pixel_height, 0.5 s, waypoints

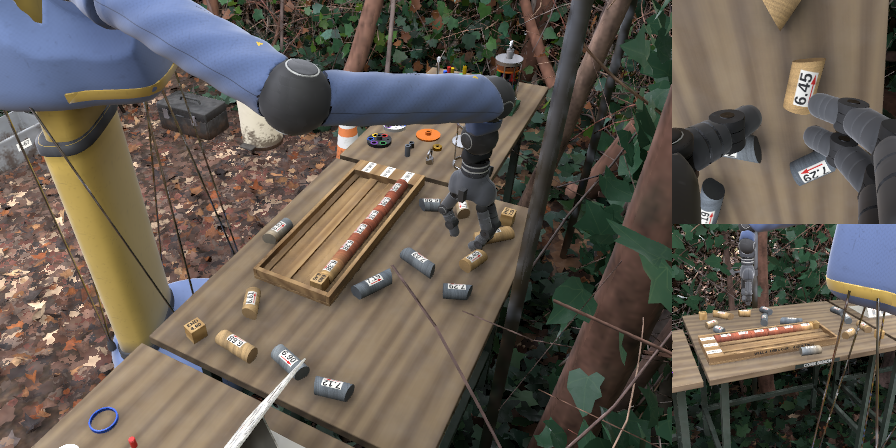R 277 858 1062, -1 100 1, 74 1 -67, 37, tips 0 -30 177, 15 29 178, -15 29 178. Base. Camera 953, -2 61 79, 100 4 0

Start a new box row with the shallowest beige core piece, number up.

R474243067499514499499t500500500i500499500m500499500 B500501500
